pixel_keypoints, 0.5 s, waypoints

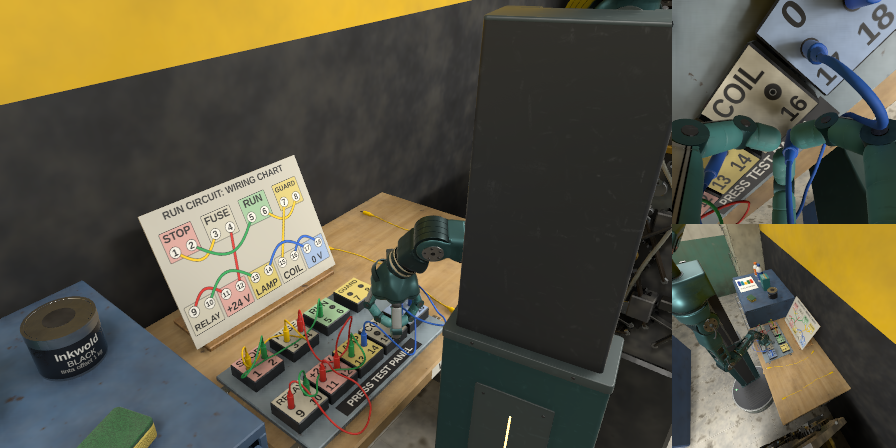R 118 212 1054, 4 88 48, 86 22 -47, 11, tips 0 -12 136, 13 7 137, -13 7 138. Base. Camera 757, -4 -87 -48

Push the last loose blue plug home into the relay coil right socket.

R558582500553651497562657502t500500500i495497497m505497497
